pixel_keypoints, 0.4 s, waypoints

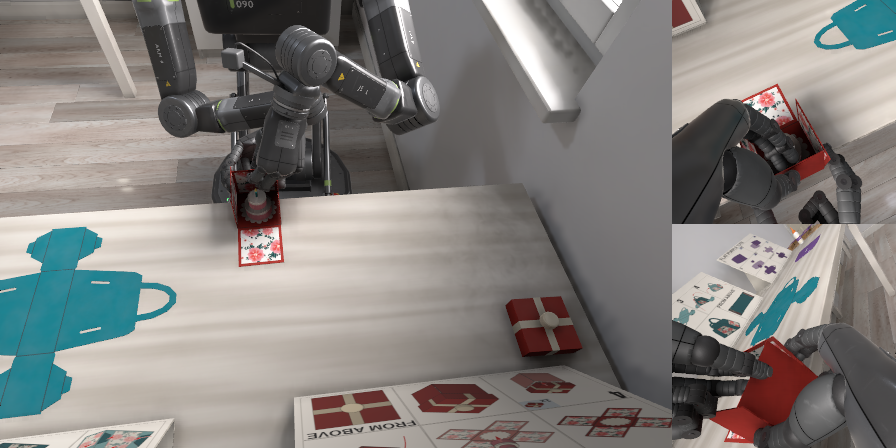R -147 -76 758, 8 92 -39, -99 5 -10, 78, tips 15 2 125, 24 94 126, 6 94 126, -10 42 57, -22 41 51. L -142 -92 726, -46 29 84, -4 -95 31, 5, tips 15 -35 124, 23 -55 124, 6 -55 125, -10 -43 56, -22 -42 51. Base. Camera 638, 6 -55 -83

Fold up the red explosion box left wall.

R420357500442436499397438501t501508501i500495500m500496499r500501499l500500500 L442371492419406495419430492t500501500i501496501m500495500r500502508l500502505
